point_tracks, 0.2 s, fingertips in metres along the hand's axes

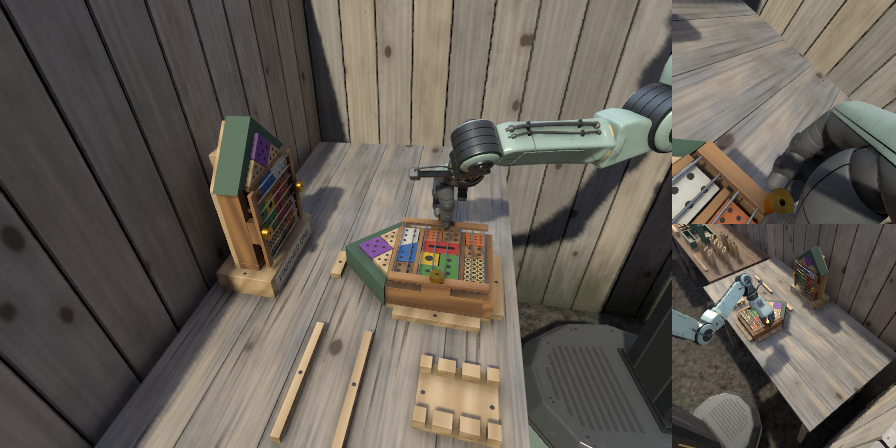R 246 -20 869, 9 80 60, 12 -61 79, 20, tips 19 36 149, 31 74 150, 8 76 151, -13 52 68. Base. Camera 637, -10 -80 -59
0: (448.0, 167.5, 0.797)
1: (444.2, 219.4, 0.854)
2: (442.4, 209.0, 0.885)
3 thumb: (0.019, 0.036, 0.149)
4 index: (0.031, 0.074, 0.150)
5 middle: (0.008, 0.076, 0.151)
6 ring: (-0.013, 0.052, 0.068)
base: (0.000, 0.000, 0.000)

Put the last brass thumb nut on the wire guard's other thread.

0: (447.6, 165.3, 0.795)
1: (446.7, 217.6, 0.850)
2: (440.5, 207.3, 0.883)
3 thumb: (0.019, 0.035, 0.148)
4 index: (0.031, 0.075, 0.150)
5 middle: (0.008, 0.076, 0.150)
